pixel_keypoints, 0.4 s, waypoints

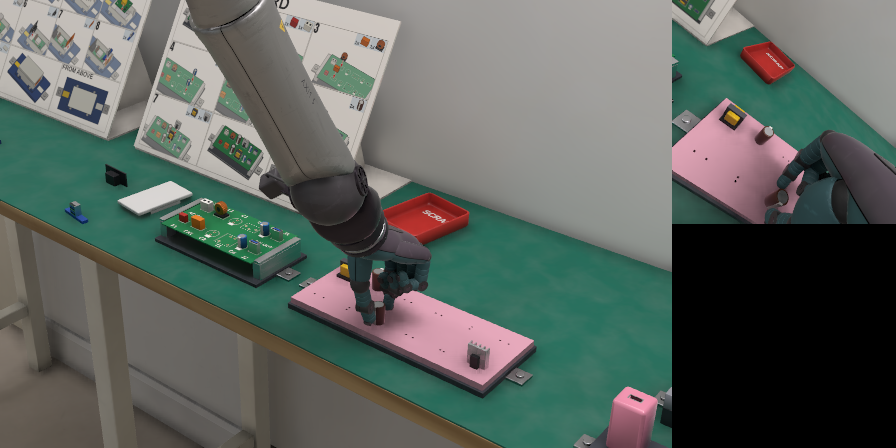R 51 97 1260, 0 88 48, 63 -37 68, 12, tips 15 28 125, 15 65 126, 7 44 74, -10 40 66, -22 39 59. Camera 726, 0 -88 -48

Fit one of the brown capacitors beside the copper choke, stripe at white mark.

R544489500537627503547617497t500507500i500492500m500500500r500500500l500500500
